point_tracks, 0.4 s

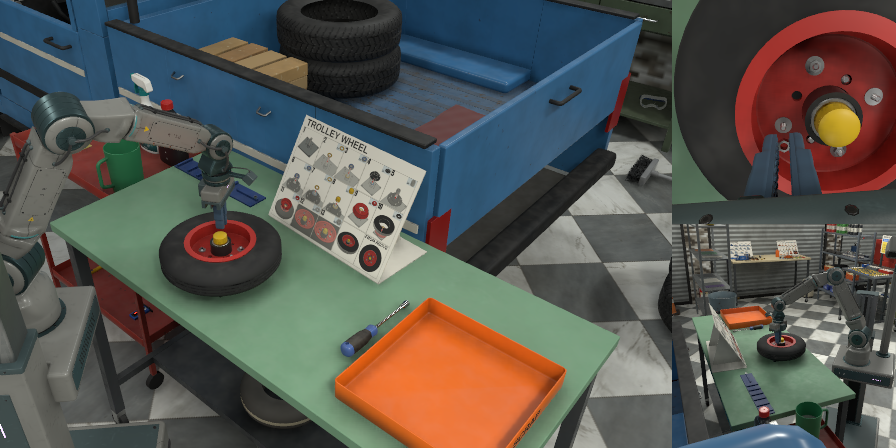R -287 -5 1667, -2 82 57, -19 56 -81, 9. Base. Camera 1939, 1 -82 -57
0: (216.4, 179.7, 1.599)
1: (222.2, 217.7, 1.679)
2: (218.3, 224.1, 1.655)
base: (0.000, 0.000, 0.000)

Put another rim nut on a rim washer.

0: (216.9, 182.9, 1.604)
1: (222.2, 221.6, 1.681)
2: (219.5, 226.1, 1.664)
